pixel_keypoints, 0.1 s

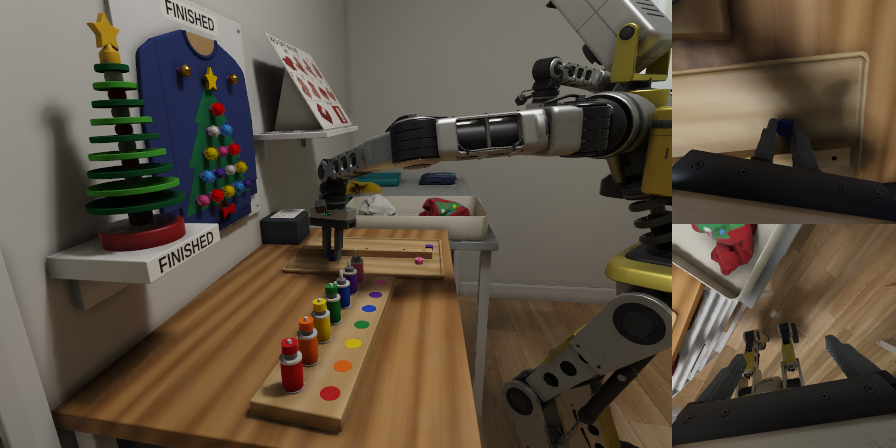R 600 -230 1114, 5 96 27, 82 -20 54, 110. L -9 77 965, -1 99 17, -85 -9 52, 20. Base. Camera 356, -5 -96 -27

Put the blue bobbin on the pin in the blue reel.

L496471497490540495500542500 B500500500
